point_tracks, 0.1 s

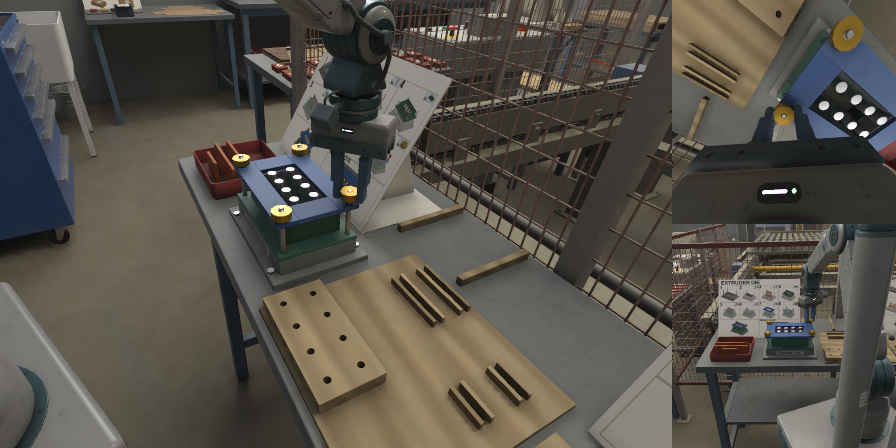R 21 -50 610, -3 82 57, -93 -24 29, 27. Base. Camera 427, 3 -82 -57
0: (353.1, 113.9, 0.541)
1: (363.4, 193.8, 0.603)
2: (334.5, 187.3, 0.617)
base: (0.000, 0.000, 0.000)

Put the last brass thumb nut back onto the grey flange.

0: (353.6, 114.6, 0.542)
1: (356.3, 196.3, 0.599)
2: (340.8, 185.7, 0.623)
